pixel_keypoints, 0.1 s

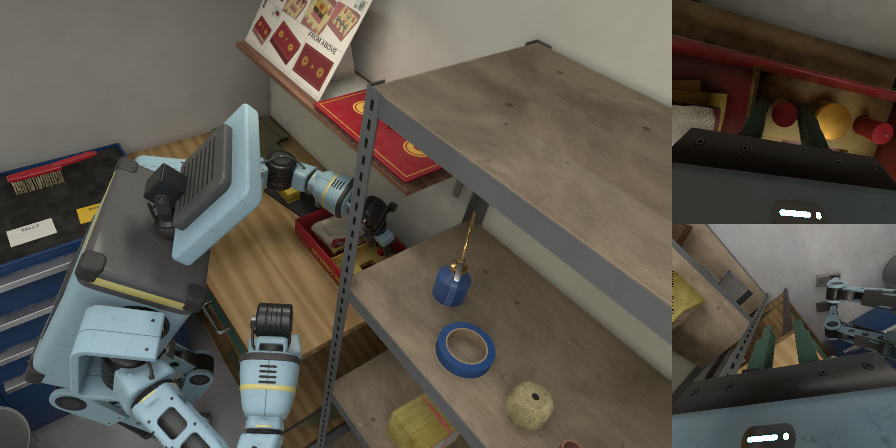R -141 346 1125, -8 73 68, -98 5 -18, 26. L 153 78 1603, 23 55 80, 57 59 -57, 37. Base. Camera 1182, 9 -73 -68

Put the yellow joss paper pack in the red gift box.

L539503499552542497539524500 B500500500
